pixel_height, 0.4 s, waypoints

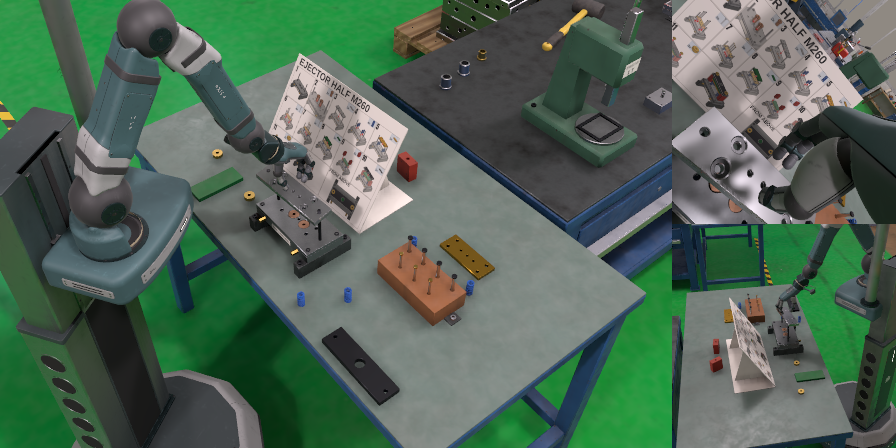R -108 1208 1293, 5 100 -3, 74 -2 68, 33, tips 15 23 124, 24 71 125, 6 71 125. Base. Camera 1411, 0 72 69, 100 1 0

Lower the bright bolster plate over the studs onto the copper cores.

R293180202509509499517t500488500i500511500m500511500 B500500500
